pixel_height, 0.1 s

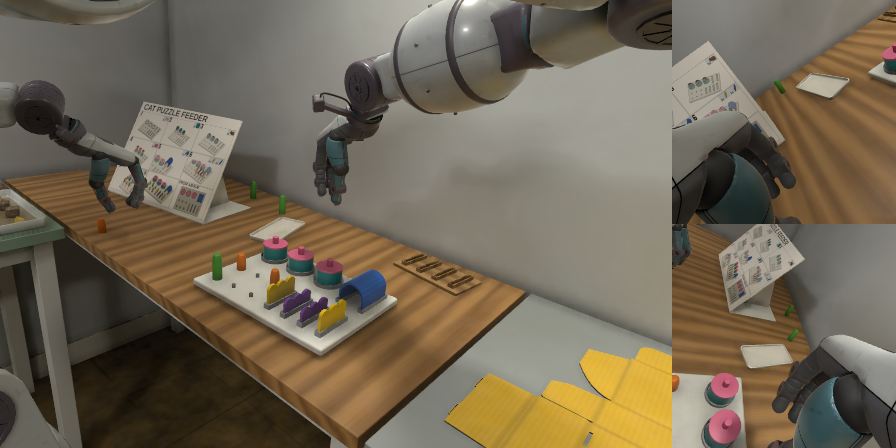R 13 267 894, 0 100 1, -33 -1 94, 30, tips 21 33 154, 33 83 155, 9 83 155. L -464 368 1017, 5 100 4, -66 7 -75, 30, tips 22 -33 153, 34 -83 155, 9 -84 154. Base. Camera 473, 3 35 94, 100 -8 0

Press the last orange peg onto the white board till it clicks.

R331190206500500500500i500500500m500500500 L107199096501484501501t500500500i501500500m500500500 B500500500
